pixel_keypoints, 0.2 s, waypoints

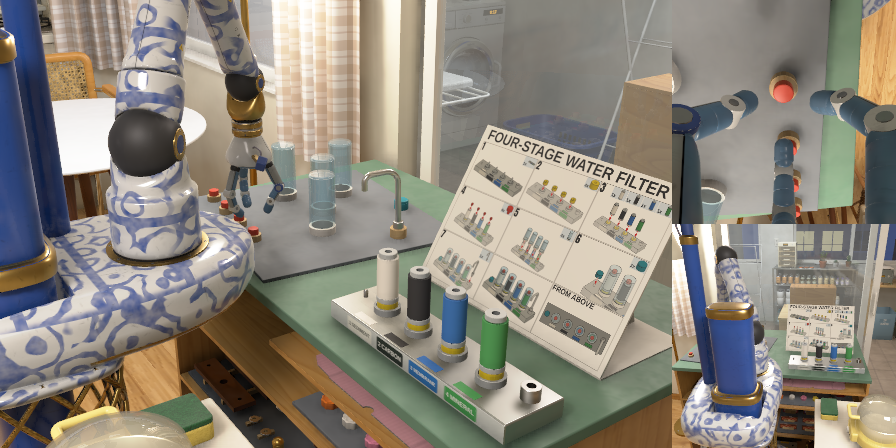R -170 -36 1597, 1 93 38, -99 -5 14, 48, tips 0 -32 146, 28 16 146, -27 16 146. Base. Camera 659, -1 -92 -38

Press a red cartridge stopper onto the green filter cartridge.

R412391501430477501401476500t500501500i500500500m501500500 B500500500
